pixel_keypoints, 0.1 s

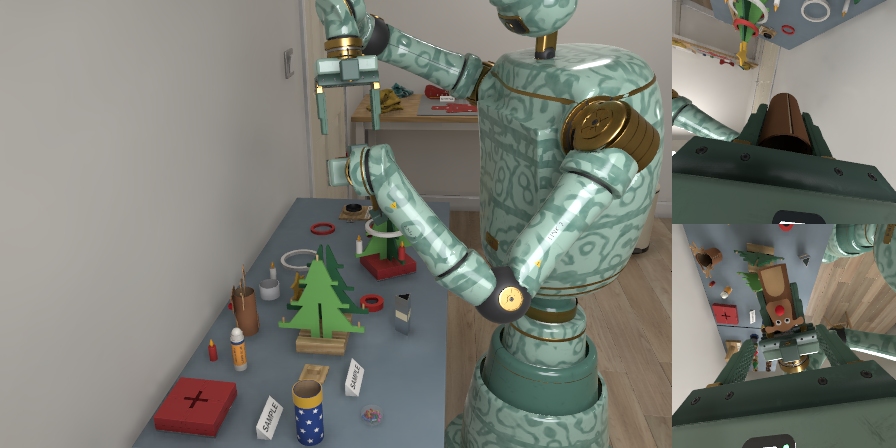R 26 -180 1088, 9 99 13, 98 -11 16, 85. L 26 -105 1147, -16 -10 98, -98 11 -15, 45. Base. Camera 1484, -4 -92 -40

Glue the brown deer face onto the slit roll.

R508253500 L525418500498420500528415500 B498496494
